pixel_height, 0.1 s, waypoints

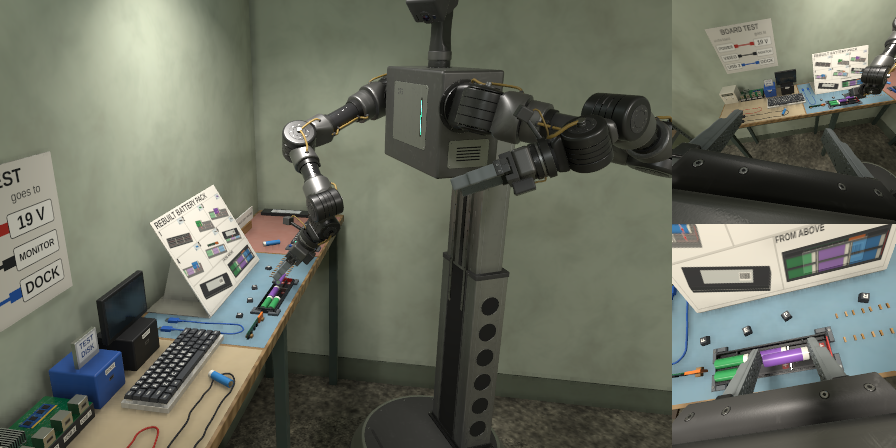R -164 634 1467, -63 77 11, 17 0 99, 64. L 227 234 920, -89 40 22, 36 32 88, 110. Base. Camera 703, 0 31 95, 100 0 0

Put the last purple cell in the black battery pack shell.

R280278060501502507491 L463184470500500500500 B500500500
